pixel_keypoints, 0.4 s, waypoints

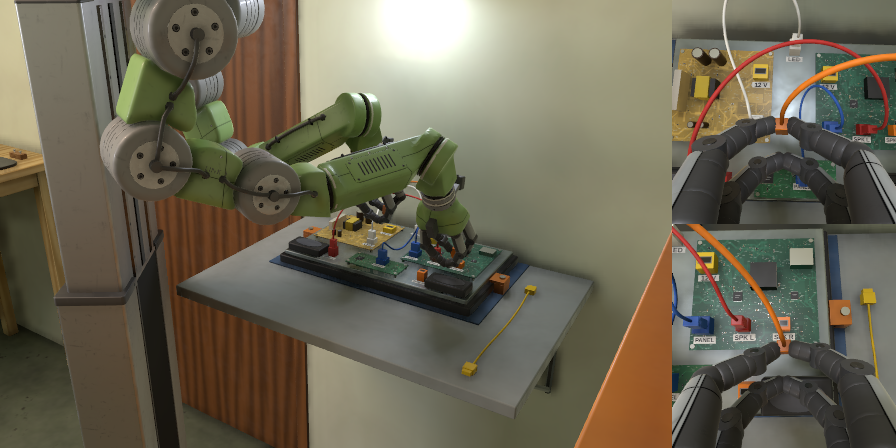R 221 60 1243, 25 69 68, 84 20 -51, 4, tips 18 -9 145, 18 11 145, -18 3 145, -18 -5 145. L 98 -24 1339, 24 69 68, 84 21 -51, 4, tips 19 8 145, 18 -13 146, -18 -4 145, -18 4 144. Base. Camera 618, 0 -93 -38

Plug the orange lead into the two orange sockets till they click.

R610479519613541517621545519t500536474i500447446m500450444r500550447 L534417500550483501542480499t500462470i499554448m500549449r500452448 B500500500
